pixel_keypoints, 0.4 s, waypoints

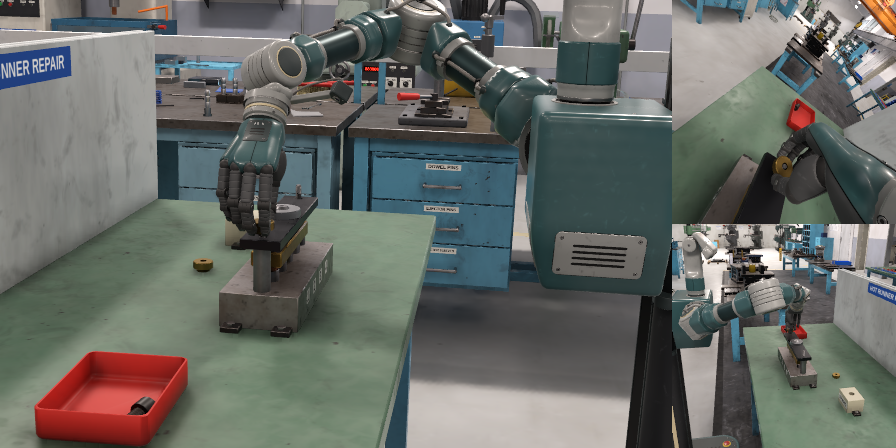R -96 -3 1263, -1 97 23, -19 23 -96, 22, tips 16 30 124, 21 67 125, 3 68 125, -12 61 122, -28 63 109. Base. Camera 450, 2 -97 -24

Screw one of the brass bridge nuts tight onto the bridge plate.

R429362499437492489420496508t502517495i499487496m501491497r500500500l500500500 B500500500
